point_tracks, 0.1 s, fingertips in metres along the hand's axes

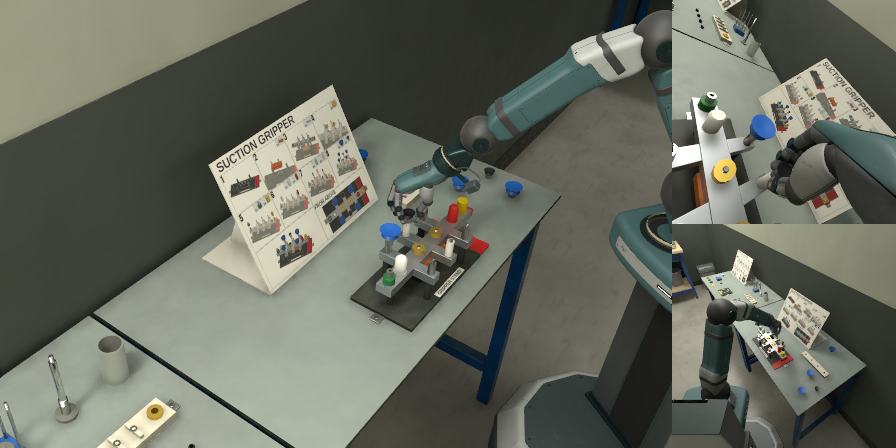R 151 -16 1573, -7 76 64, -99 -10 2, 8, tips 15 33 124, 24 54 125, 6 57 125. Base. Camera 1906, 5 -78 -62
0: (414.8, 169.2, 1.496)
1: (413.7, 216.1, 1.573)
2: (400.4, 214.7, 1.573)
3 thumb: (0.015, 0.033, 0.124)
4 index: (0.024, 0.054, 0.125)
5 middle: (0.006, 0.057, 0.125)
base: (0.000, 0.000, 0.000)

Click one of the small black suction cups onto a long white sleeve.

0: (414.7, 169.7, 1.496)
1: (411.7, 216.3, 1.573)
2: (402.2, 215.3, 1.574)
3 thumb: (0.017, 0.050, 0.119)
4 index: (0.021, 0.045, 0.121)
5 middle: (0.006, 0.050, 0.122)
